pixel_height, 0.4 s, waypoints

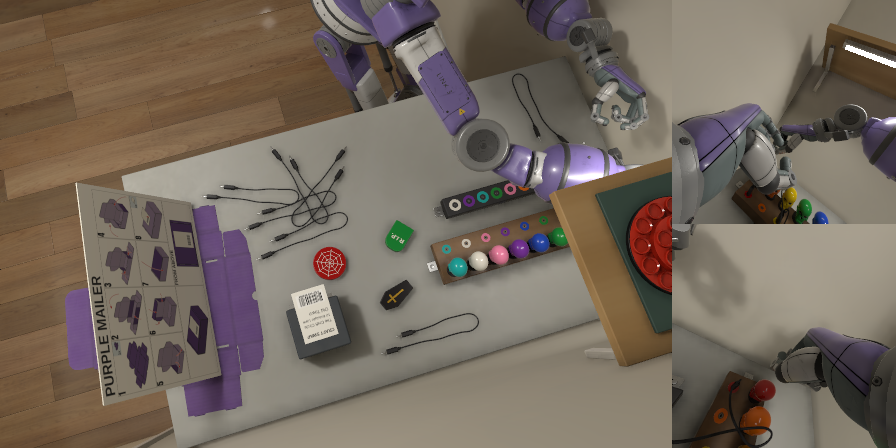R 660 1035 287, 6 100 -7, 99 -5 11, 0, tips 35 68 101, 21 42 66, 5 40 68, -10 37 60. L 588 956 434, -30 27 -91, -87 31 38, 11, tips 18 -29 106, 18 -65 108, 6 -43 74, -10 -40 66. Base. Camera 1181, 1 97 23, 100 -1 0

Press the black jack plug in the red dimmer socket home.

R621201134501500500500t499497501i500500498m500500497r500501498 L612129225500500500499t500500500i500500500m500500499 B500500500
